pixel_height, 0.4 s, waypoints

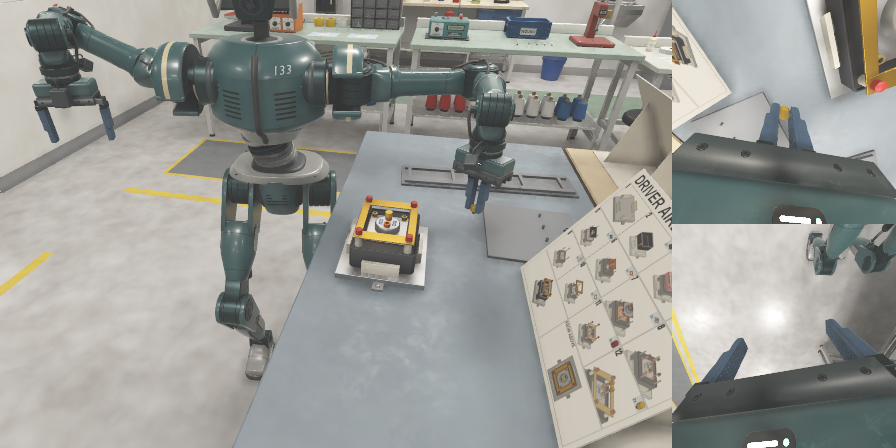R -567 369 904, 0 100 0, 99 0 14, 110. L 303 474 785, 1 100 -1, -65 1 76, 14. Base. Camera 604, 0 56 83, 100 -1 0

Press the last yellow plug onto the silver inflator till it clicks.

L400197155500481501486 B500500500
